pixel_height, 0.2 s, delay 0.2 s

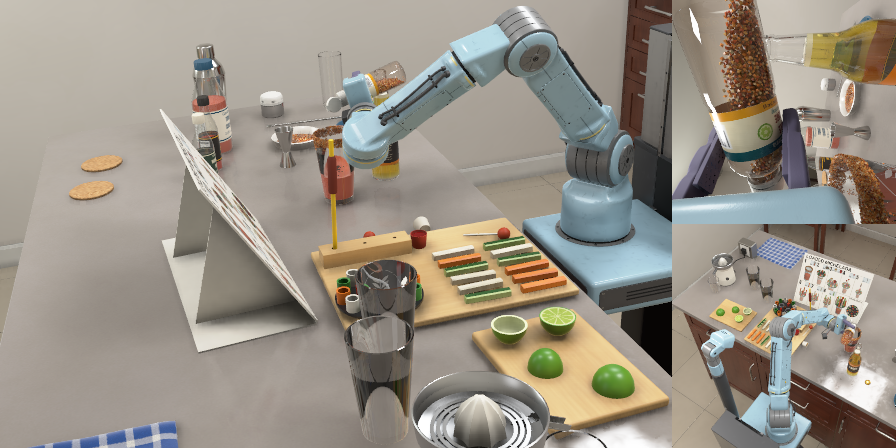R 17 511 1639, 3 -10 99, 24 97 9, 48. Base. Camera 714, -3 43 90, 100 8 0

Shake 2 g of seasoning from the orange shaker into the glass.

R369106186488500532490 B500500500
